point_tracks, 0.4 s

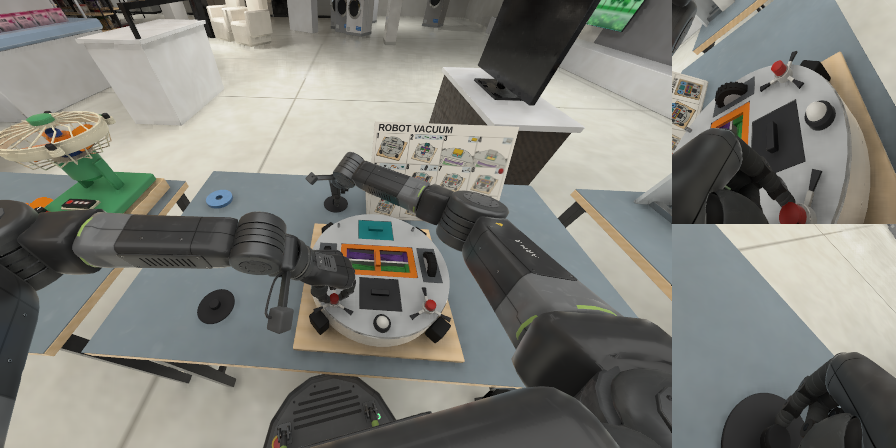R -2 -85 798, -1 67 74, -21 -73 65, 8, tips 15 31 125, 16 64 125, 6 44 74, -10 40 65, -21 39 59. L -3 152 466, -1 66 75, -98 15 -14, 5, tips 15 -32 124, 16 -59 125, 7 -45 63, -10 -43 56, -22 -41 51. Base. Head -11 46. Camera 1380, 1 -67 -75
0: (334.9, 170.8, 0.709)
1: (335.4, 201.8, 0.789)
2: (333.8, 196.6, 0.808)
3: (0.015, 0.031, 0.125)
4: (0.016, 0.064, 0.125)
5: (0.006, 0.044, 0.074)
6: (-0.010, 0.040, 0.065)
7: (-0.021, 0.039, 0.059)
10: (333.8, 266.2, 0.376)
11: (327.7, 297.2, 0.464)
12: (339.5, 294.8, 0.468)
13: (0.015, -0.032, 0.124)
14: (0.016, -0.059, 0.125)
15: (0.007, -0.045, 0.063)
16: (-0.010, -0.043, 0.056)
17: (-0.022, -0.041, 0.051)
base: (0.000, 0.000, 0.000)
head: (-0.201, 0.800)

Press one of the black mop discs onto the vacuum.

0: (335.0, 170.8, 0.709)
1: (335.2, 201.0, 0.792)
2: (334.0, 197.3, 0.805)
3: (0.018, 0.059, 0.113)
4: (0.020, 0.038, 0.114)
5: (0.006, 0.044, 0.069)
6: (-0.010, 0.040, 0.061)
7: (-0.020, 0.041, 0.055)
10: (333.8, 265.6, 0.374)
11: (328.9, 296.5, 0.462)
12: (338.4, 294.5, 0.465)
13: (0.019, -0.057, 0.113)
14: (0.021, -0.033, 0.113)
17: (-0.021, -0.041, 0.052)
